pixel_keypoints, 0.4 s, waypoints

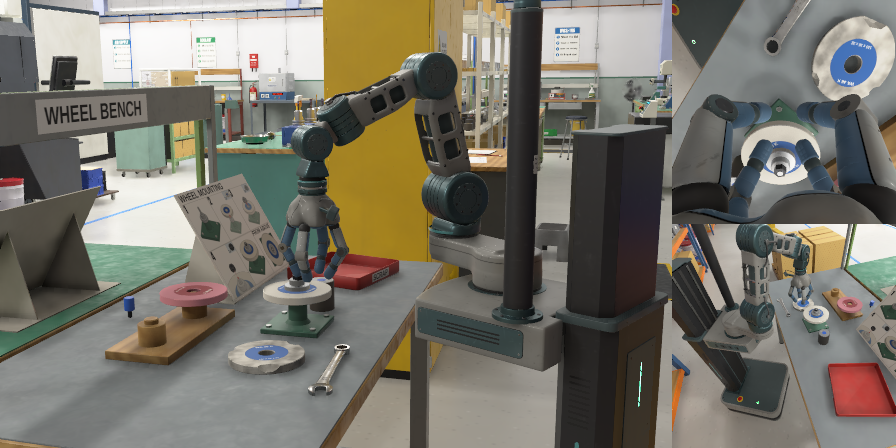R -46 94 1610, 1 98 19, -94 -6 32, 47, tips 0 -32 157, 33 0 157, 0 33 158, -33 0 157. Base. Camera 550, -1 -98 -19

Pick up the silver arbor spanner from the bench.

R484490475497575492472581459t500500500i500500500m500500500r500500500 B500500500
